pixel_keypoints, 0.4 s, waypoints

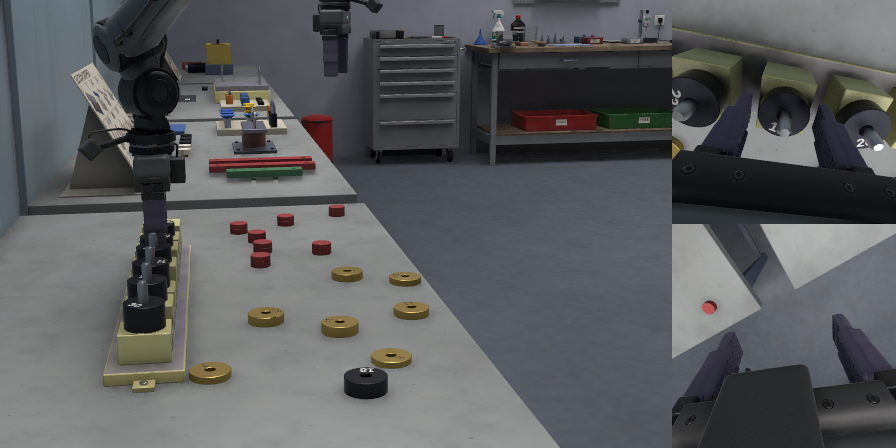R 0 -328 2065, 1 97 22, 20 -22 95, 94. L -261 17 1423, 1 97 22, -14 -22 97, 62. Base. Camera 415, -1 -97 -22

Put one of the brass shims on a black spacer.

R498182500 L416396508 B500500500
